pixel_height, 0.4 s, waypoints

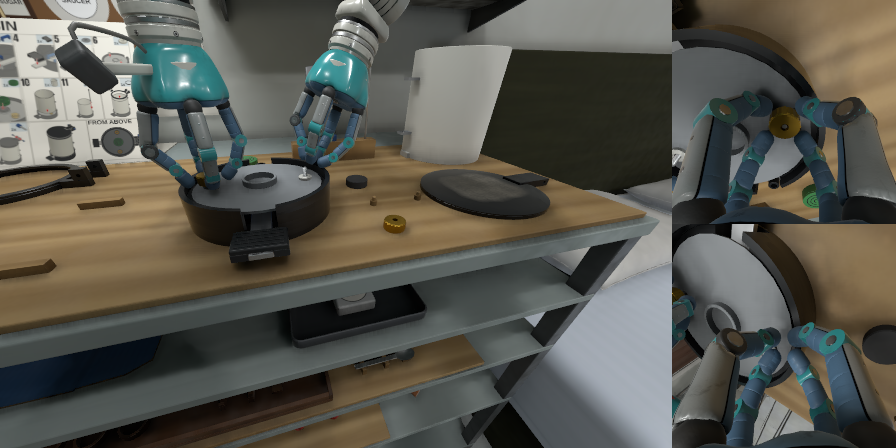R -31 95 344, -37 90 -23, 92 31 -25, 13, tips 0 -13 123, 13 0 123, 0 13 123, -13 0 123. L -158 101 282, 0 100 0, -81 0 -58, 30, tips 0 22 123, 22 0 123, 0 -22 123, -22 0 123. Base. Head 0 32. Camera 164, 0 52 85, 100 0 0

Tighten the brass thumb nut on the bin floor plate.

R314161060499500499513t500500500i512500504m500512505r500500500 L207172064500420500501t500500500i500500500m500500500 B500500500
